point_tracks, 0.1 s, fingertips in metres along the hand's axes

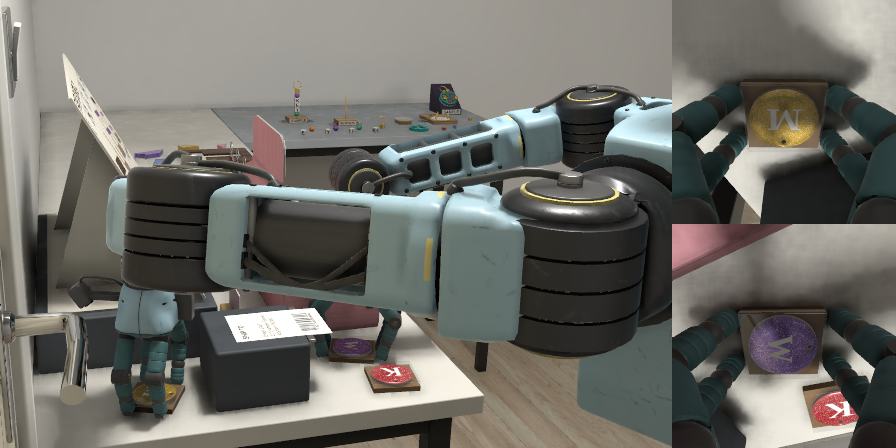R 23 155 1147, -3 95 30, 100 5 -5, 60, tips 19 -38 131, 19 38 131, -19 38 131, -19 -39 131. L -211 190 1010, -3 95 30, 9 -30 95, 55, tips 19 35 131, 19 -36 131, -19 -36 131, -19 36 131. Base. Camera 508, 3 -95 -30
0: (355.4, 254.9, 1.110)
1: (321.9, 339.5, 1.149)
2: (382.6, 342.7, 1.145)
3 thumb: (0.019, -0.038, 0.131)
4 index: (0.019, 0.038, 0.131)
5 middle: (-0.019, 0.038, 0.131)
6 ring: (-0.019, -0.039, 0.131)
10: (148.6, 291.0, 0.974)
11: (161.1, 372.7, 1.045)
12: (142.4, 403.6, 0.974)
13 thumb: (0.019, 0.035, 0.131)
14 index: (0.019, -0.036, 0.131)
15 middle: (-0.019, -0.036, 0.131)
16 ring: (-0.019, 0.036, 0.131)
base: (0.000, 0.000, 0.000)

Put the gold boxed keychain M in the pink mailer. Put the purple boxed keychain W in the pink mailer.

0: (355.3, 255.0, 1.110)
1: (323.9, 339.6, 1.149)
2: (380.5, 342.6, 1.145)
3 thumb: (0.019, -0.034, 0.130)
4 index: (0.019, 0.031, 0.130)
5 middle: (-0.019, 0.031, 0.130)
6 ring: (-0.019, -0.031, 0.130)
10: (148.3, 291.3, 0.974)
11: (159.1, 376.1, 1.038)
12: (144.4, 400.4, 0.982)
13 thumb: (0.019, 0.026, 0.130)
14 index: (0.019, -0.021, 0.129)
15 middle: (-0.019, -0.021, 0.129)
16 ring: (-0.019, 0.022, 0.129)
